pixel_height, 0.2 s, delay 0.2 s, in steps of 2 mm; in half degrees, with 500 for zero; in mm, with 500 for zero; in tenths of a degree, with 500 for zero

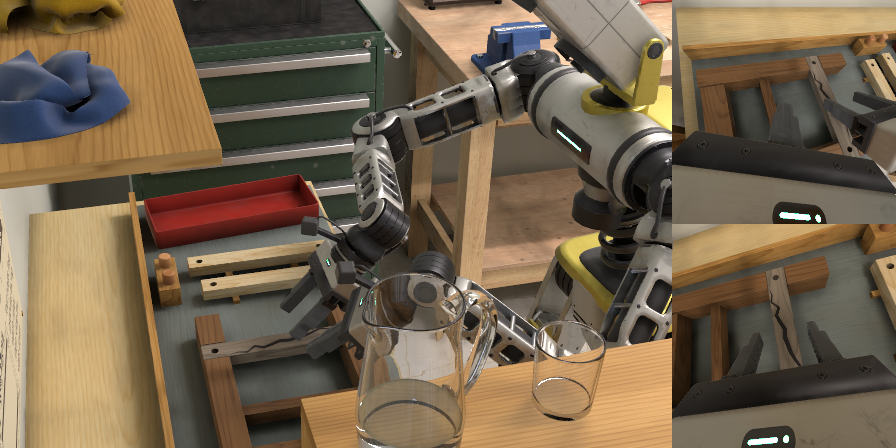R -64 951 1270, -67 73 -17, -24 0 97, 63. L -26 906 1139, -73 67 15, 20 0 98, 0. Base. Camera 1910, 0 52 85, 100 0 0

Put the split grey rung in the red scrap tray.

R287329469 B500500500
